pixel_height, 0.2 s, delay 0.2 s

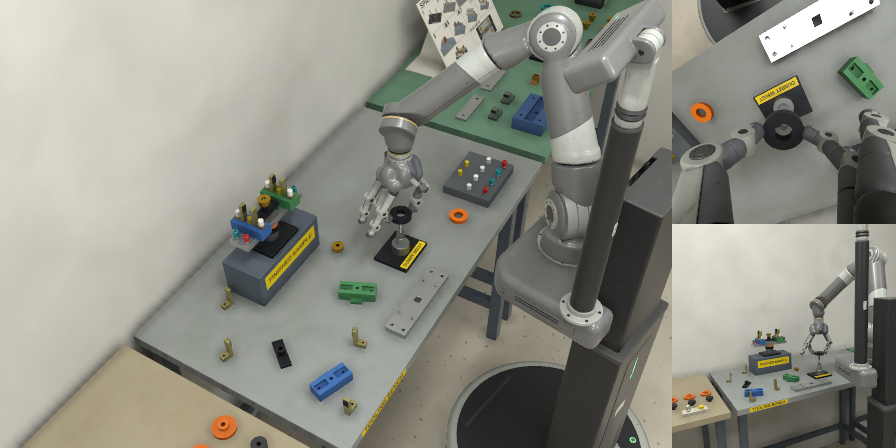R 83 1337 1432, 0 100 -1, -88 0 -47, 50, tips 0 -38 176, 30 105 172, 0 35 178, -30 95 176. Base. Camera 1494, -4 69 72, 100 6 0

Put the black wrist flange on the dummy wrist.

R399218128500500500486t500516496i500500500m500476493r500500500
